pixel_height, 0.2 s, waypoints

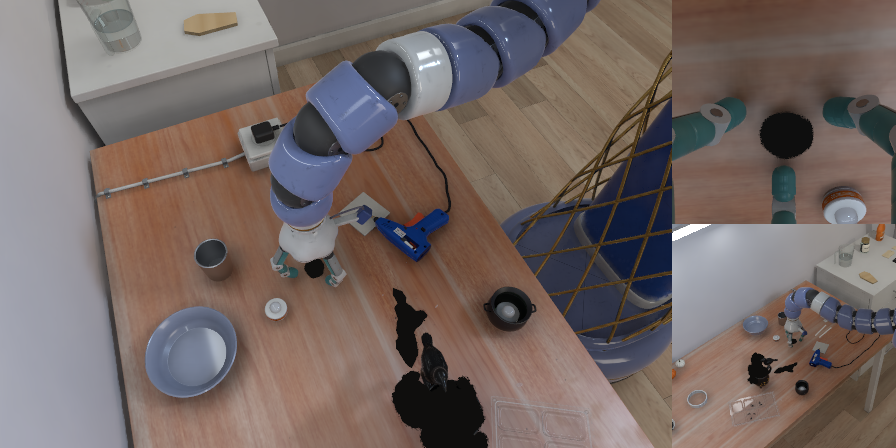R -64 717 364, 0 100 0, -22 0 -98, 58, tips 0 -36 147, 32 19 147, -32 18 147. Camera 738, -3 85 53, 100 4 0

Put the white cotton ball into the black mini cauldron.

R313265021499501500478t500512500i490494500m510494500
